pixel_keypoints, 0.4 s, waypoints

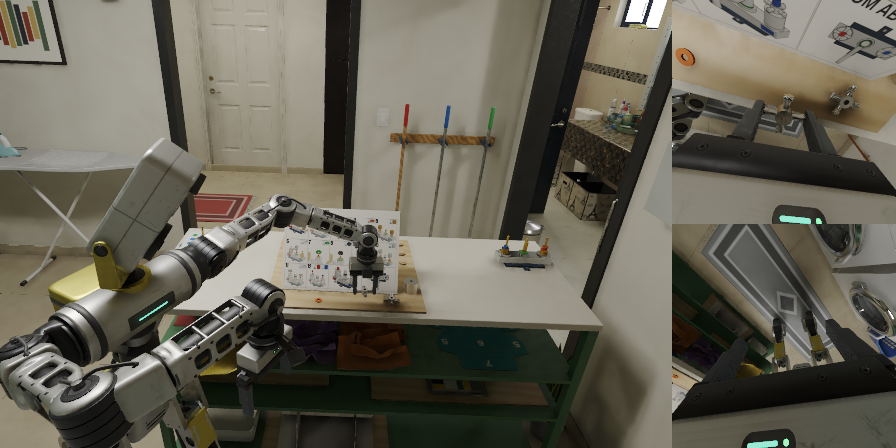R -133 319 848, -3 90 44, -48 37 -79, 110. L 97 226 1482, -3 90 44, 100 0 5, 55. Base. Camera 927, 3 -90 -44

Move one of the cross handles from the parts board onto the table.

R429670500 L529552500537597500518597500 B505500503
